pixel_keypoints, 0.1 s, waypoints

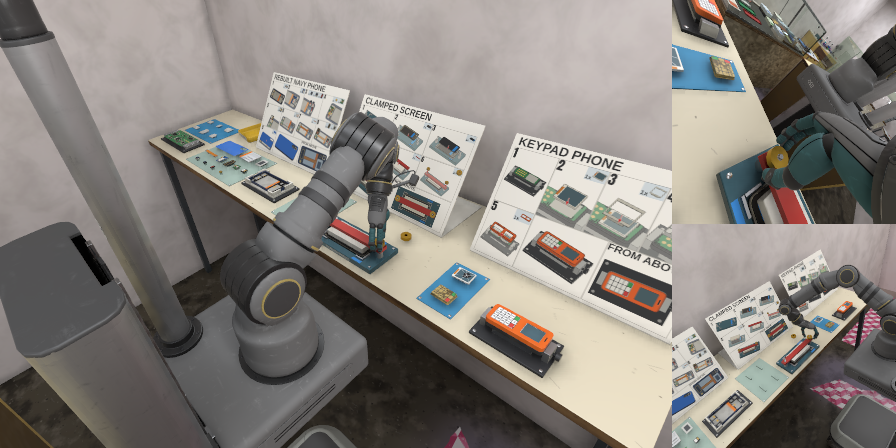R 107 42 972, 9 81 59, -33 58 -75, 37, tips 13 14 104, 20 64 105, 5 65 105. Base. Camera 680, -9 -80 -59

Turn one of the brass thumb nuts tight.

R541463501544516498540534503t500500500i500500500m500500500 B500500500
